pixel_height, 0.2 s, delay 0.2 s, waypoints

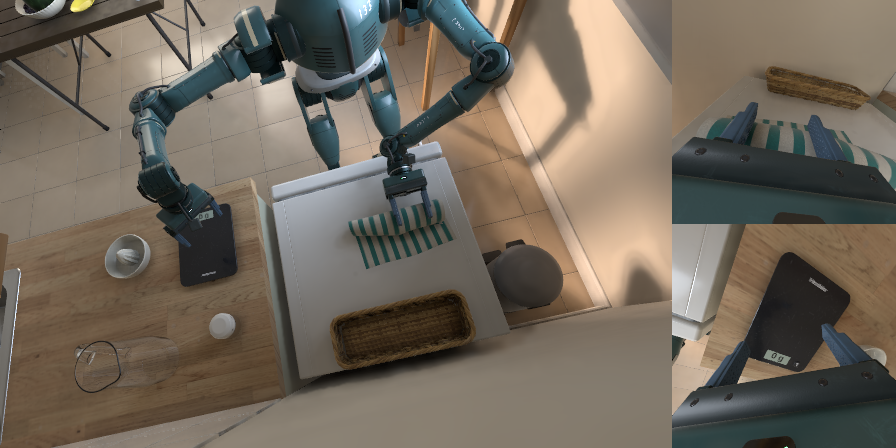R -478 756 264, -11 98 -16, -58 -19 -79, 100. L 67 863 295, 21 10 -97, -98 1 -21, 70. Base. Camera 931, -16 94 31, 99 16 0

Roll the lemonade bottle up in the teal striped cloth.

R201226175 L418234061502500500499 B500500500
